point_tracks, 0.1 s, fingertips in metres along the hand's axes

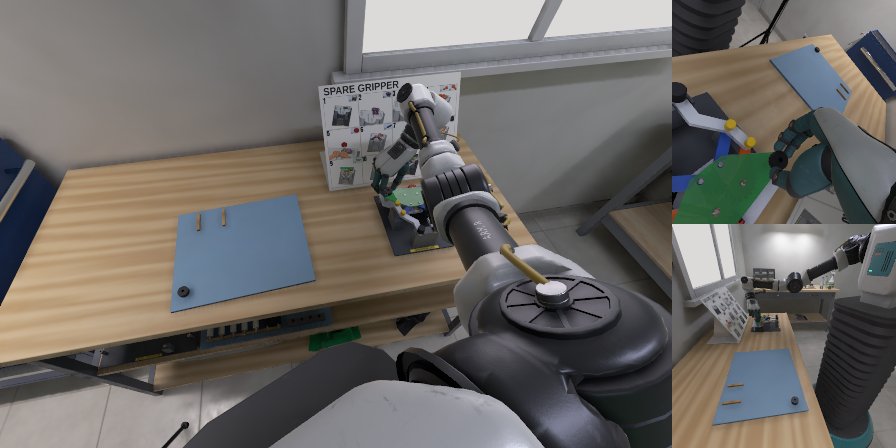R 146 -97 821, 0 59 81, -86 41 -31, 18, tips 15 29 124, 23 63 125, 6 62 125, -10 40 59, -21 40 53. Base. Head -31 53. Camera 1493, 0 -59 -80
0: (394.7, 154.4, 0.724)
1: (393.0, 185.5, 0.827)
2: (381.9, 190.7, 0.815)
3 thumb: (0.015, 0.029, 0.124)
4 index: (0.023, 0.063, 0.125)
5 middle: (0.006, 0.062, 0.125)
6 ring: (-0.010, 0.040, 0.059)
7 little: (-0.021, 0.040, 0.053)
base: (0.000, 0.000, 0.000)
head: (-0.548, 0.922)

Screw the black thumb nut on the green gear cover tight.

0: (394.8, 154.6, 0.724)
1: (391.2, 187.0, 0.824)
2: (384.0, 189.6, 0.818)
3 thumb: (0.017, 0.046, 0.119)
4 index: (0.022, 0.055, 0.123)
5 middle: (0.006, 0.055, 0.122)
6 ring: (-0.010, 0.041, 0.057)
7 little: (-0.021, 0.041, 0.052)
head: (-0.547, 0.922)
